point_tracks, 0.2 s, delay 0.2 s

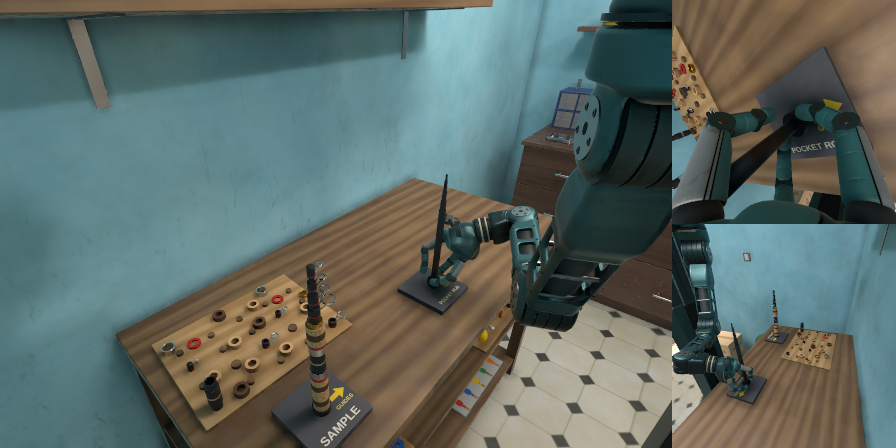R 241 127 927, -53 73 43, 80 60 -4, 28, tips 0 -20 151, 21 12 152, -20 11 152. Base. Camera 625, -3 -87 -49
0: (462.4, 239.3, 0.876)
1: (422.7, 267.5, 0.928)
2: (438.1, 278.9, 0.926)
3: (0.000, -0.020, 0.151)
4: (0.021, 0.012, 0.152)
5: (-0.020, 0.011, 0.152)
base: (0.000, 0.000, 0.000)

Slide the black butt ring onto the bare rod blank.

0: (461.4, 244.8, 0.883)
1: (424.7, 274.4, 0.936)
2: (435.0, 282.1, 0.934)
3: (0.000, -0.018, 0.151)
4: (0.014, 0.008, 0.150)
5: (-0.014, 0.008, 0.149)
